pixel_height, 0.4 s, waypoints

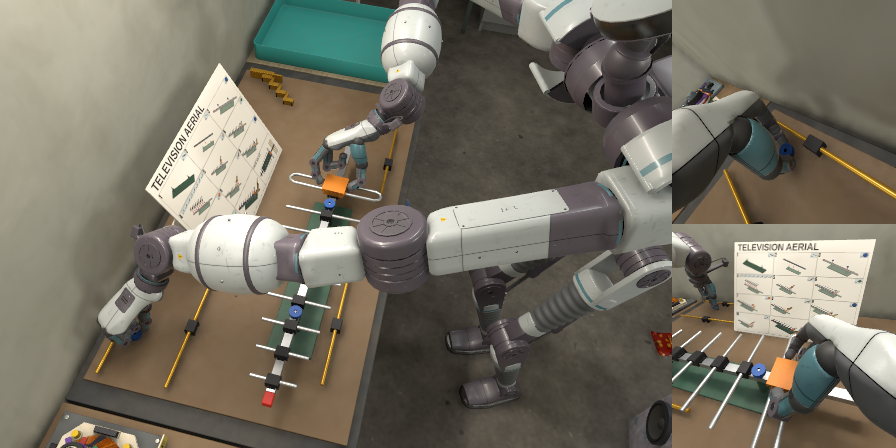R 47 1007 870, -13 84 -52, -97 0 24, 38, tips 26 19 144, 23 99 147, 9 56 79. L -384 1090 502, -1 100 0, 68 0 73, 11, tips 23 -36 154, 23 -77 155, 9 -56 78. Base. Camera 1119, 4 80 59, 100 -5 0

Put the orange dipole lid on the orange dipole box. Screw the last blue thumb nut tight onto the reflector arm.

R327167143507500498508t497494509i499505508m500499512 L133332029500500500489t502488497i502511497m500500500 B500500500
